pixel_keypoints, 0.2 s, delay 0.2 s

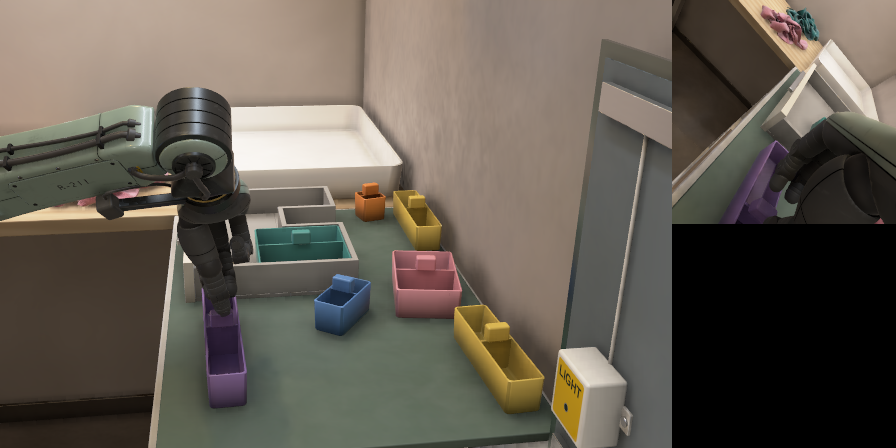R -139 82 953, 16 91 39, -18 -36 92, 24, tips 19 34 149, 30 78 150, 8 78 150, -13 49 80. Base. Camera 528, 1 -93 -37

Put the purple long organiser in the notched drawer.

R363492510385636514384616505t500504500i500496499m501494500r500500500 B500500500
